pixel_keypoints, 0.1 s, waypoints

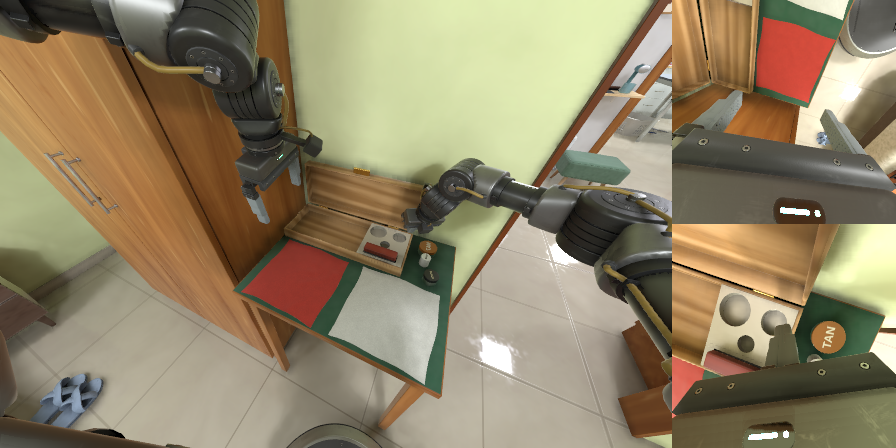R 254 17 758, -5 37 93, 99 -6 8, 0. L -116 -56 470, 1 61 79, -43 72 -55, 110. Base. Camera 616, 0 -75 -66

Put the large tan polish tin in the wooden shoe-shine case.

R607503478583522482600522480 L429383500425491501460431499 B500500501
